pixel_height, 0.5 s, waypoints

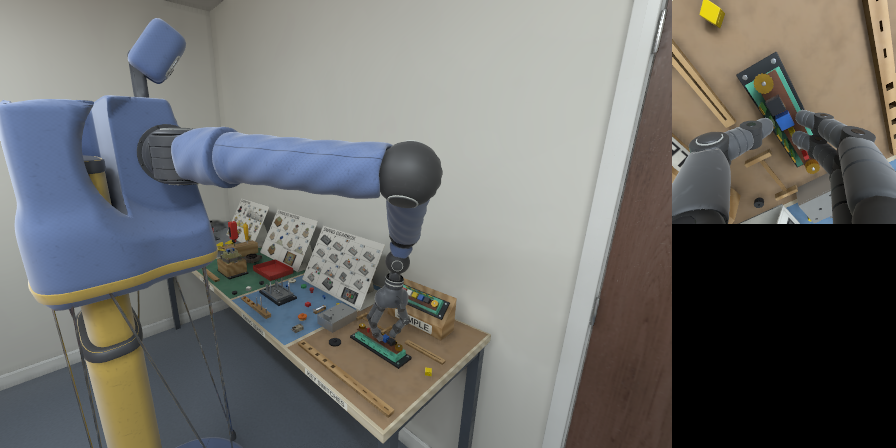R 164 647 951, -11 99 3, -98 -10 -18, 27, tips 0 -26 176, 15 25 178, -15 22 177. Base. Camera 720, 0 26 96, 100 1 0

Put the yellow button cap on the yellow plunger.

R387330082500499500503t500499500i500501500m500503501 B500500500
